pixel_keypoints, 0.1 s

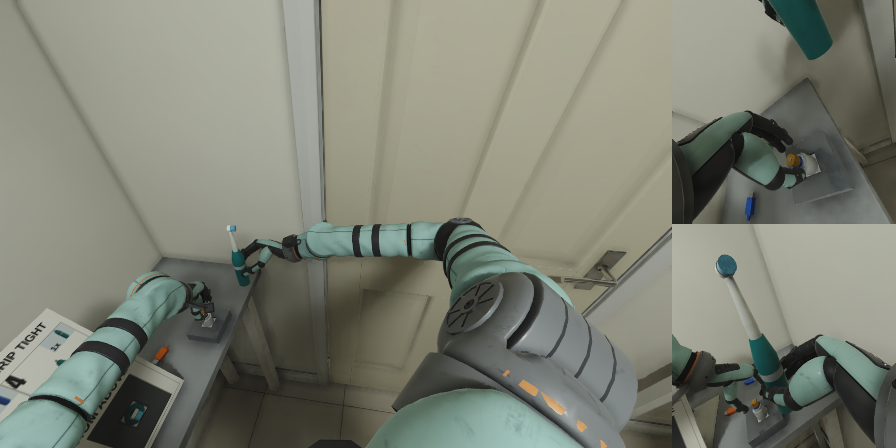R -220 105 649, -71 69 -14, -61 -51 61, 20, tips 13 23 104, 18 55 105, 3 56 105. L -327 212 676, -1 80 60, 18 59 -79, 33, tips 13 -17 104, 21 -62 106, 5 -62 106. Base. Camera 677, 0 -77 -64

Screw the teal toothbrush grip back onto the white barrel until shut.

R436518493400576500396566486t503526491i499482494m500492497 L347567473361634470367605481t500500500i500500500m500500500 B500500500
